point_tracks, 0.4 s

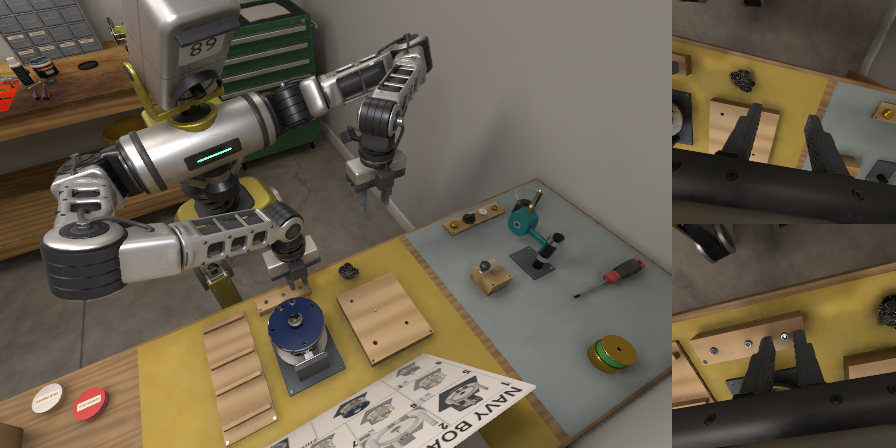R -89 134 754, 5 66 75, 90 -35 25, 21. L 84 -46 712, 5 66 75, 90 -36 25, 46. Base. Camera 692, -5 -66 -75
0: (289.1, 249.8, 0.664)
1: (288.8, 284.0, 0.749)
2: (305.0, 277.2, 0.759)
10: (375.3, 158.1, 0.622)
11: (385.8, 197.2, 0.721)
12: (359.8, 207.3, 0.704)
base: (0.000, 0.000, 0.000)

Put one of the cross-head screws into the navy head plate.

0: (289.7, 252.7, 0.671)
1: (289.4, 286.4, 0.756)
2: (305.5, 279.5, 0.766)
